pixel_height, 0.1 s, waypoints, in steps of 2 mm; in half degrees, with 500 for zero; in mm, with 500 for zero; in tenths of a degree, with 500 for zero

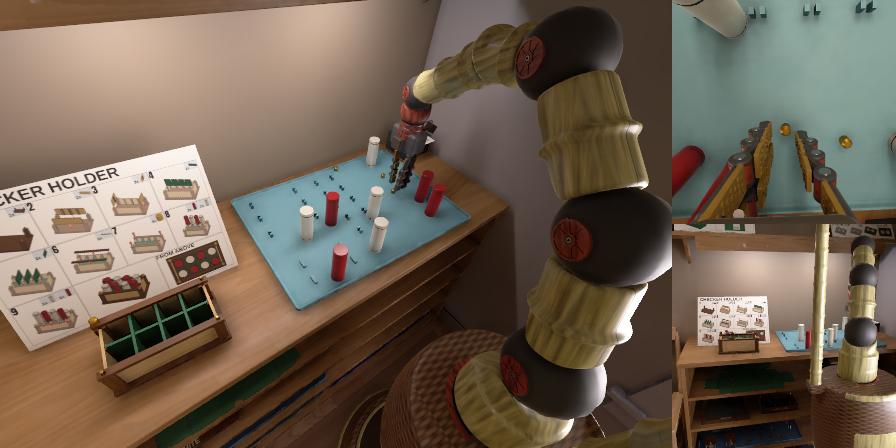R 234 601 784, 0 100 0, -55 0 84, 26. Base. Camera 1458, 5 72 69, 100 -7 0

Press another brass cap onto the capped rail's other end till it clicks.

R396179429500501501500 B500499500
